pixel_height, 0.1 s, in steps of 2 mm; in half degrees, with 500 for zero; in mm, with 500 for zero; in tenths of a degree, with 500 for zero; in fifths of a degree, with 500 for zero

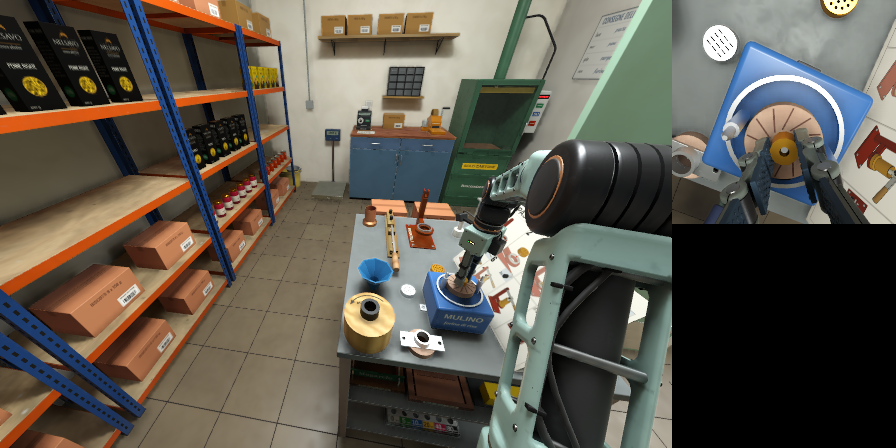R 385 504 477, 0 100 0, 86 0 52, 23. Base. Head 12 33. Camera 1468, 0 55 84, 100 0 0

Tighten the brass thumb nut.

R463277482499554500477
